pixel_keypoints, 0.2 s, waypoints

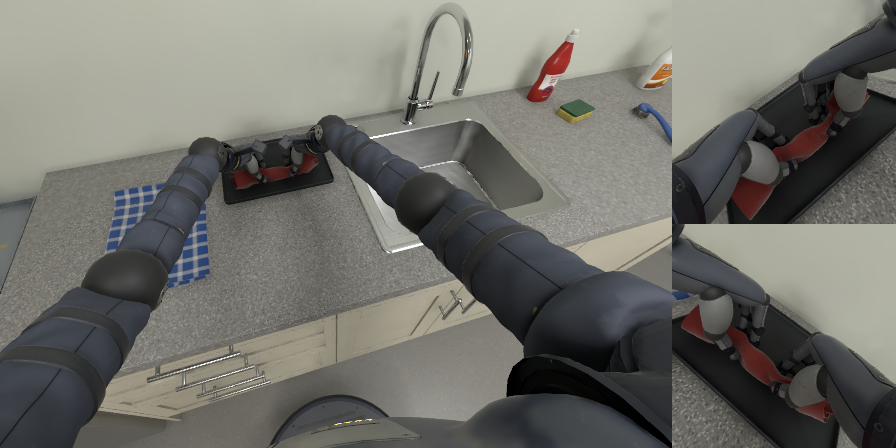R -127 -155 845, -26 61 74, -52 -74 43, 5, tips 17 33 125, 21 54 127, 4 51 126, -13 52 122, -30 54 111. L -200 -138 831, 26 49 83, 3 86 -51, 9, tips 16 -31 125, 21 -56 127, 4 -52 126, -13 -48 121, -28 -90 109. Base. Head -14 54. Camera 616, 0 -59 -81

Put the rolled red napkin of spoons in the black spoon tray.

R461363500460431486448403513t498474499i501529500m500535501r499533501l501530500 L404378499425440484428408514t499523499i499474498m500467500r499464501l500500500 B500500500 E500500
